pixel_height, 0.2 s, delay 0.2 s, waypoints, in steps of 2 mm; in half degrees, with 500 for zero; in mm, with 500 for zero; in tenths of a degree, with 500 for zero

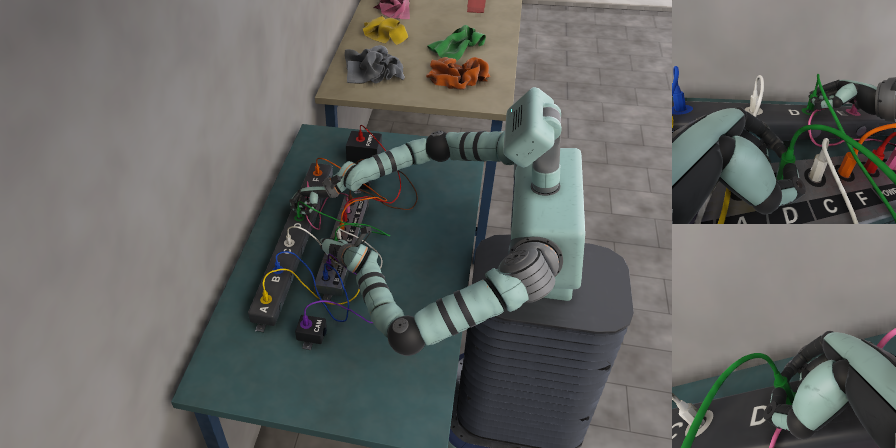R -188 1345 1460, -49 45 -75, -83 2 55, 3, tips 14 27 90, 15 48 92, 5 38 52. L -72 1356 1346, 10 57 82, 99 4 -15, 3, tips 15 -27 91, 15 -49 92, 5 -37 53. Base. Camera 2275, -4 69 72, 100 5 0

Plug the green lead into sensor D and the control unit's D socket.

R296214462500500500497t502513494i503486492m500500500 L334241457503500499497t502482490i504516489m500500500 B499500500
